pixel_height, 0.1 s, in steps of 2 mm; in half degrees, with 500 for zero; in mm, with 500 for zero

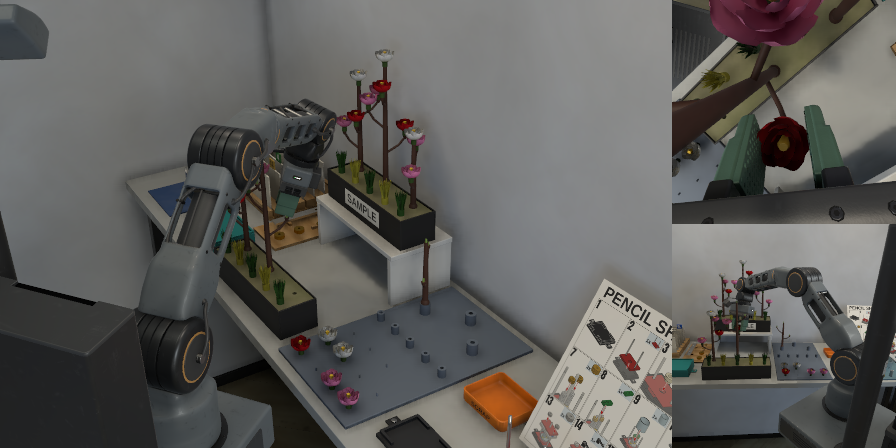R -129 807 1563, -34 94 0, -1 0 100, 32. Camera 1816, -2 48 88, 100 3 0

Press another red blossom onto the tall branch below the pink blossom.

R285208499500500500493
